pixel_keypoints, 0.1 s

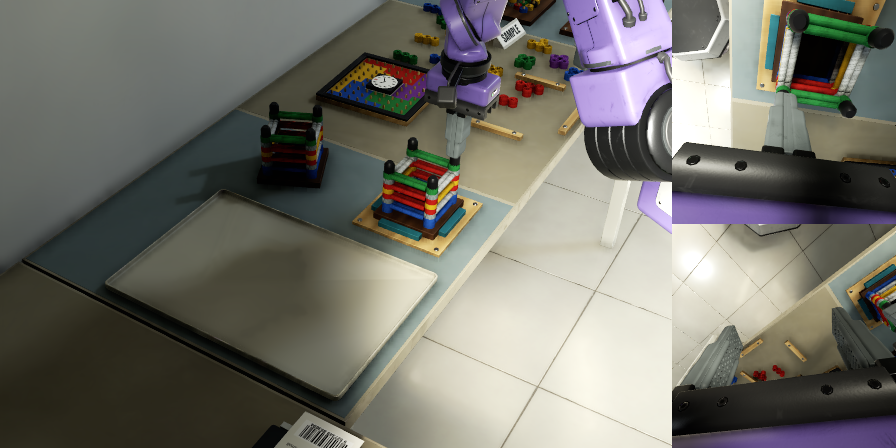R 389 -243 1247, 0 79 62, -88 29 -37, 94. L 178 -115 1316, -1 78 62, -84 -34 42, 0. Base. Camera 1622, 0 -79 -62

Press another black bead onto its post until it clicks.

R789130501802228501741255501 L615261500601365500615372499 B500500500
